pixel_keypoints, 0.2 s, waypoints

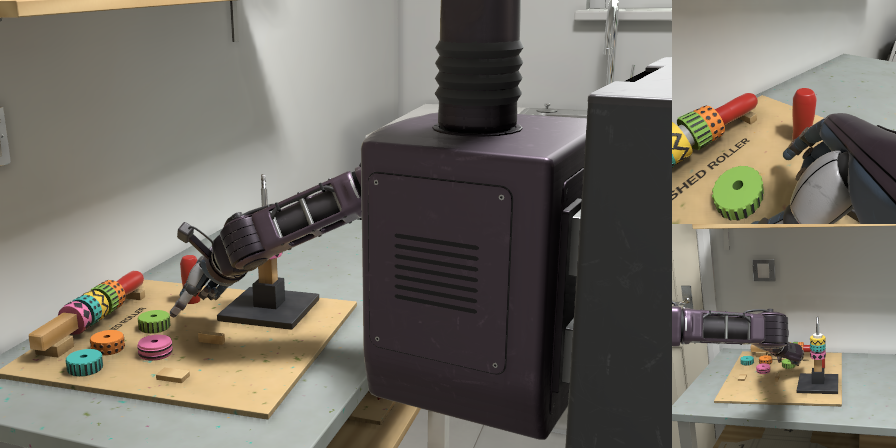R -243 120 1303, -63 74 24, 1 -30 96, 42, tips 13 2 105, 13 77 106, 5 37 62, -8 33 56, -18 33 50. Base. Camera 541, -2 -96 -29

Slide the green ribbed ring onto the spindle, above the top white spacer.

R374538503325634501334609504t500500500i500500500m500500500r500500500l500500500 B500500500
